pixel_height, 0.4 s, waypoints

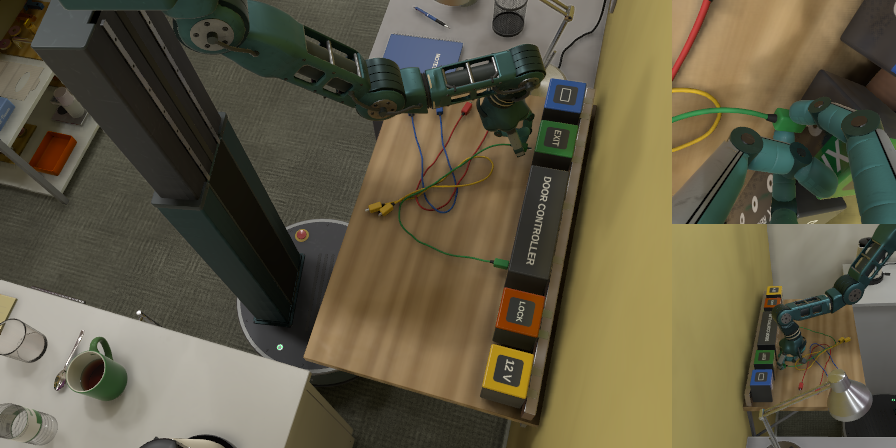R 205 1158 739, 31 94 -13, 87 -34 -35, 23, tips 0 28 103, 12 7 151, -14 8 151. Base. Camera 1207, -14 89 44, 99 16 0

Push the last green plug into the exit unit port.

R517143049500500500485t500500500i490495495m511494494 B500500500
